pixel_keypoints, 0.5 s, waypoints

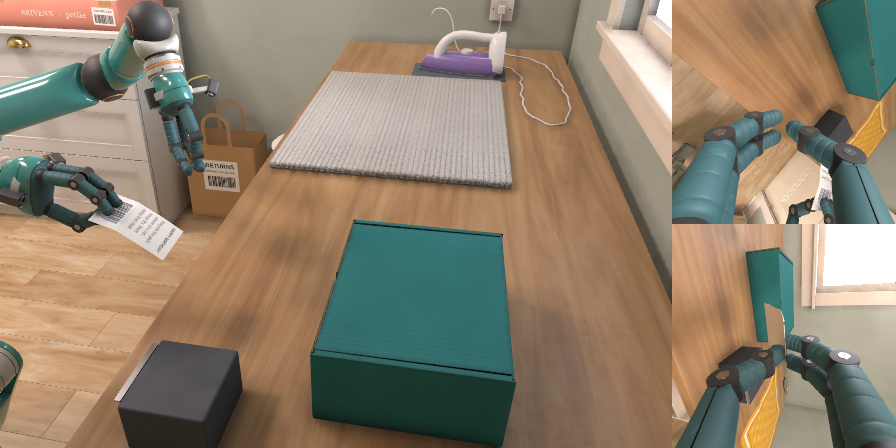R -324 -21 830, 96 29 -1, 24 -81 -54, 0, tips 0 -6 145, 12 7 146, -12 7 146. L -233 -100 973, 29 95 10, 49 -6 -87, 3, tips 0 11 145, 12 -10 146, -12 -10 146. Base. Camera 1382, 0 -85 -53

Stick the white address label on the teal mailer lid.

R195427523274472524275454524t500511495i500492496m500491496 L336303500362407498357411502t500500500i500500500m500500500 B500500500
